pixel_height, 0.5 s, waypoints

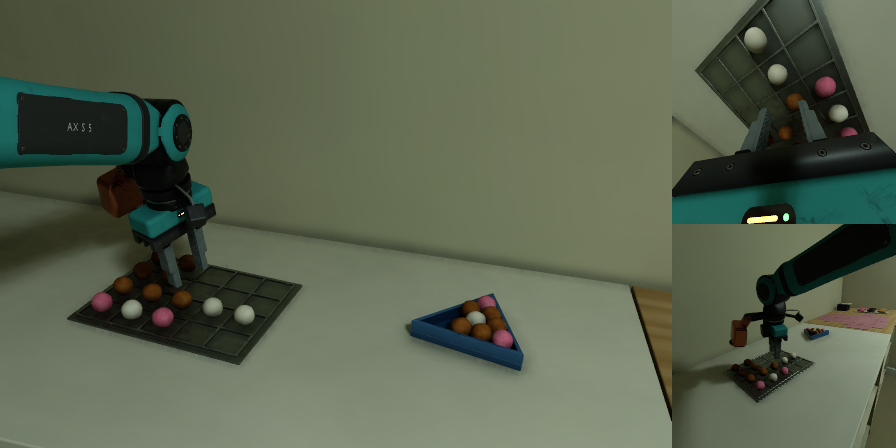R -197 486 864, 13 98 14, -62 19 -76, 39. Camera 558, 2 42 91, 100 -5 0

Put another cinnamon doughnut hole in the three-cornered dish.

R177277056501502499500
